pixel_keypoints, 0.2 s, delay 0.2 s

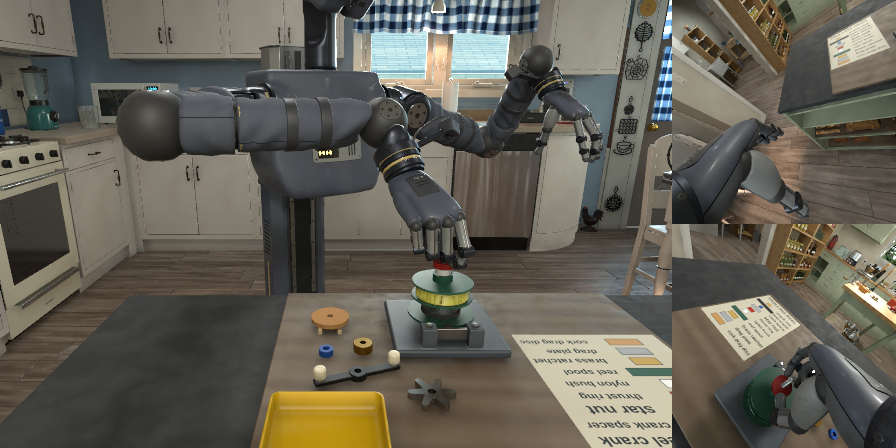R 152 58 638, 16 93 34, 38 26 -89, 15, tips 17 25 107, 18 67 108, 6 43 67, -10 41 60, -21 39 54. L 498 -156 1000, 0 96 28, -51 -24 83, 96, tips 15 12 123, 21 -106 124, 4 -106 125, -13 -107 122, -28 -104 102. Base. Camera 344, 0 -96 -28

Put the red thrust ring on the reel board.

R600405486601526484615536490t500502499i501497499m500500500r500500500l500500500 L731309500 B500500500
